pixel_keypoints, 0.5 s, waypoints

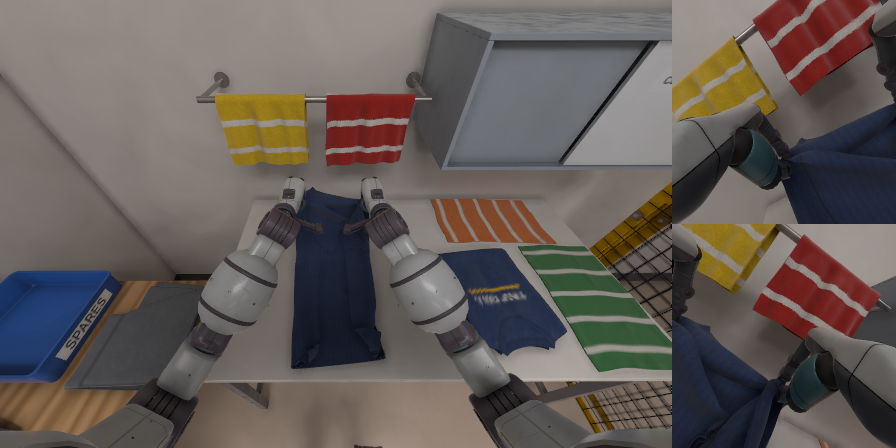R 103 -86 825, -1 8 100, 0 -100 8, 0, tips 21 43 153, 29 63 155, 3 60 154. L -123 -88 823, -1 7 100, 0 100 -7, 0, tips 21 -44 153, 29 -65 156, 4 -59 154. Base. Head 0 46. Camera 764, 0 -69 -72

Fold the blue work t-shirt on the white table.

R534450500t504534486i499478489m503490495 L458450500t504468487i499525489m503510494 B476499500
